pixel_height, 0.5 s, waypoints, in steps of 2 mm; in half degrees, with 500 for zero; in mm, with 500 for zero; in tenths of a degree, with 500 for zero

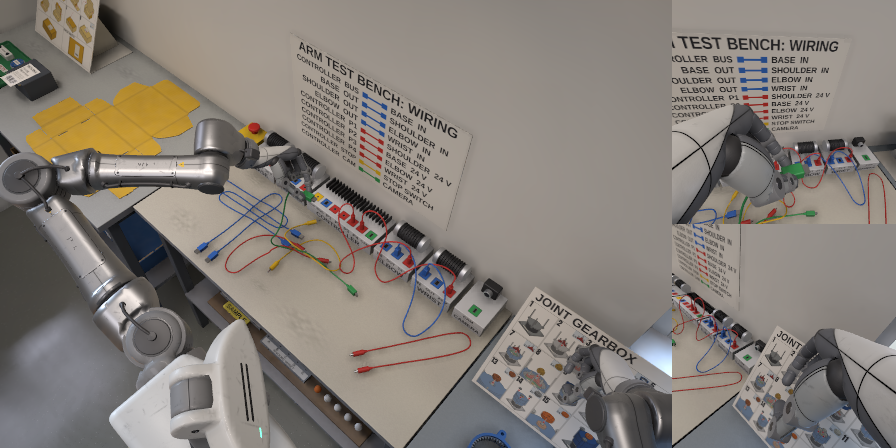R 420 935 361, -32 94 13, 37 0 93, 10, tips 17 32 122, 18 70 124, 7 47 81, -11 43 71. L -69 888 772, 47 81 -36, -57 -3 -82, 2, tips 17 -38 134, 17 -63 135, 7 -48 68, -11 -46 60. Base. Camera 2058, 0 79 61, 100 0 0

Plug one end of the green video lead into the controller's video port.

R565379561500500500499t500500500i500500500m500500499r500500500 L294145649500486501498t504467484i507533482m500500500r500501500 B500499500
